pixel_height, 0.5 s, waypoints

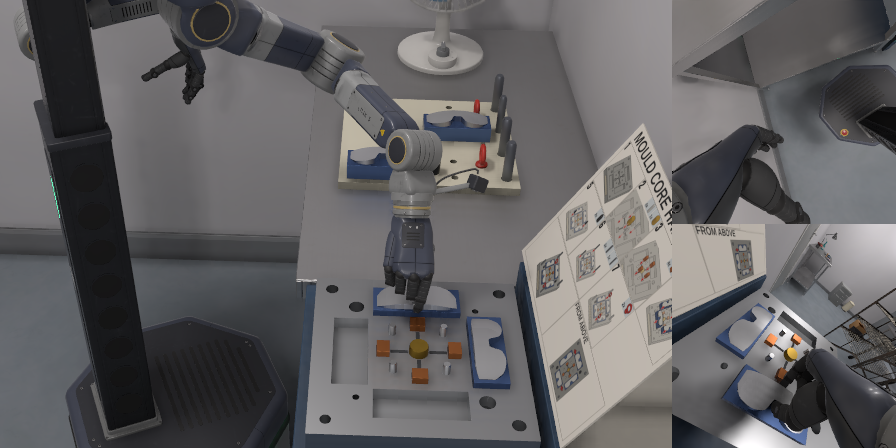R 142 1010 1098, 1 100 4, -4 4 -100, 10, tips 15 30 124, 15 65 125, 6 45 63, -10 42 56, -22 42 51. L -355 1024 1782, -67 73 -13, -65 -66 -37, 96, tips 15 12 123, 21 -106 124, 4 -106 125, -13 -107 122, -28 -104 102. Base. Camera 1087, 1 62 79, 100 -1 0

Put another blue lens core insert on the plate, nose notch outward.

R418285098500500500511t500491500i500508500m500498508r500498506l501498504 L167087063 B500500500
